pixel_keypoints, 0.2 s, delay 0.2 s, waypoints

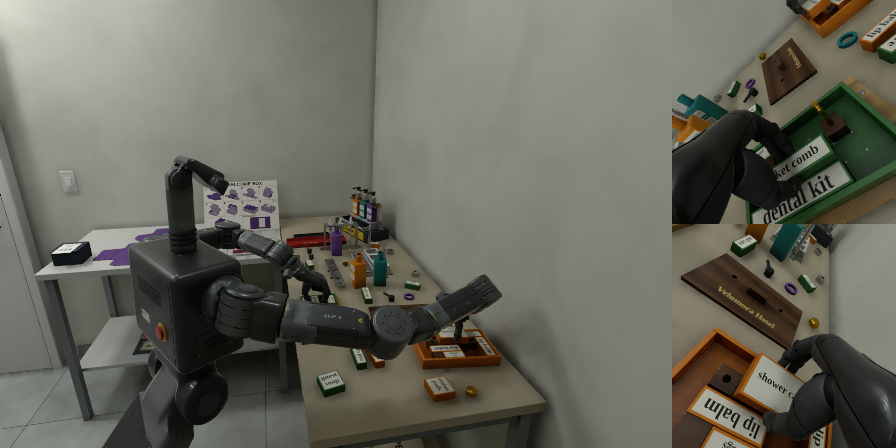R 351 326 1116, -4 94 33, -8 -33 94, 53, tips 15 13 124, 24 81 125, 6 81 125, -10 42 56, -22 41 51. L -65 273 1270, 7 94 34, -98 12 -12, 24, tips 14 -24 124, 24 -63 125, 6 -62 126, -10 -42 56, -22 -42 51. Base. Camera 719, 0 -95 -32

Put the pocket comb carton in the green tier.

R618608501616668507609652495t501511499i499495499m500494499r500500500l501499501 L480571502477618501486617501t501487497i499504499m500507497r500500500l500500500 B500500500
